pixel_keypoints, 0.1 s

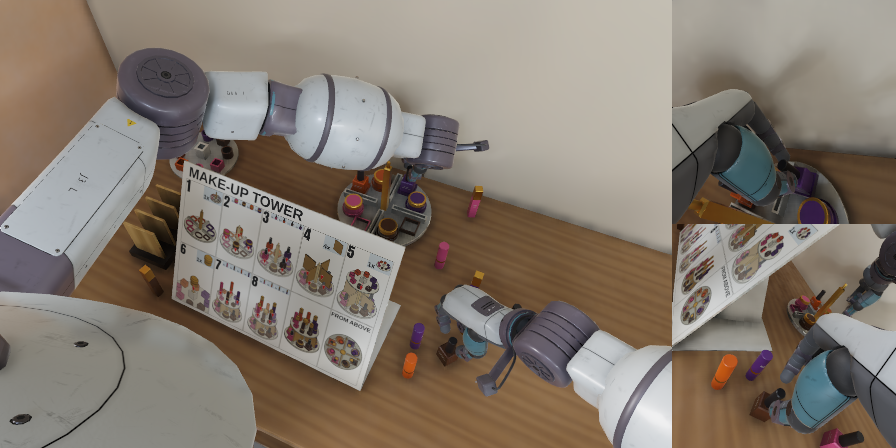R 207 198 890, -3 56 83, -45 -75 49, 14, tips 21 35 153, 23 84 154, 8 54 93. L 163 -122 1130, 1 53 85, 23 82 -52, 5, tips 21 -41 153, 24 -76 155, 9 -56 78. Base. Camera 923, -1 -60 -80

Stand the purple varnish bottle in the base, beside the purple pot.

R632631514621684514612663511t500504500i500496500m500500500 L579360499575425497570407501t500507500i499493500m500501505 B500500500
